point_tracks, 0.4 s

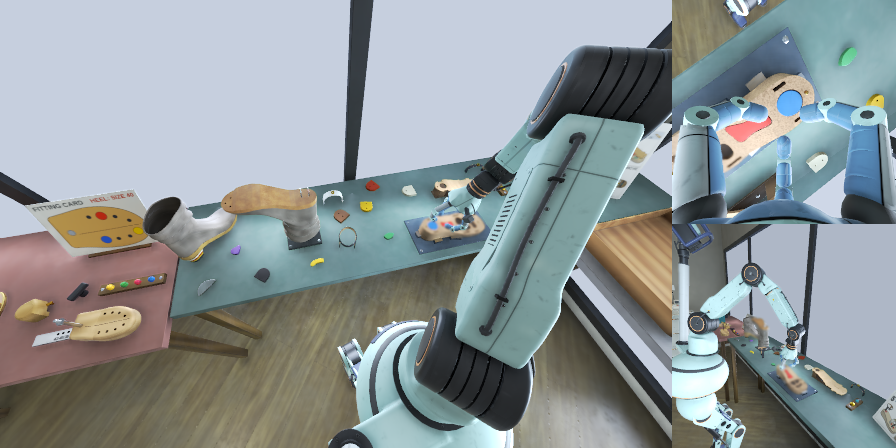R 357 -10 774, -35 57 74, -63 -73 26, 39, tips 0 -28 133, 24 14 133, -24 14 133. Base. Camera 717, 0 -55 -84
0: (465.6, 197.3, 0.685)
1: (444.9, 226.3, 0.767)
2: (431.9, 213.8, 0.782)
3: (0.000, -0.028, 0.133)
4: (0.024, 0.014, 0.133)
5: (-0.024, 0.014, 0.133)
base: (0.000, 0.000, 0.000)

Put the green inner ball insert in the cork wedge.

0: (429.9, 200.3, 0.680)
1: (418.3, 229.2, 0.764)
2: (406.8, 216.5, 0.789)
